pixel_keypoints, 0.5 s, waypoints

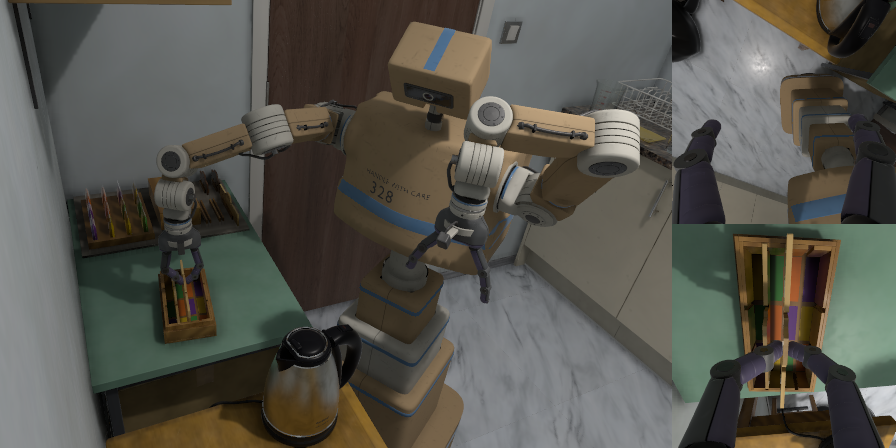R -362 131 1282, -8 83 55, 95 -12 30, 0, tips 0 -6 145, 0 8 146. L 205 101 990, -10 83 54, -83 -37 42, 126, tips 0 75 146, 0 -74 147. Base. Camera 937, 10 -83 -54

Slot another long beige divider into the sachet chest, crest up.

R345537513345597513353595513t500521488i500468479 L624499500 B500500500
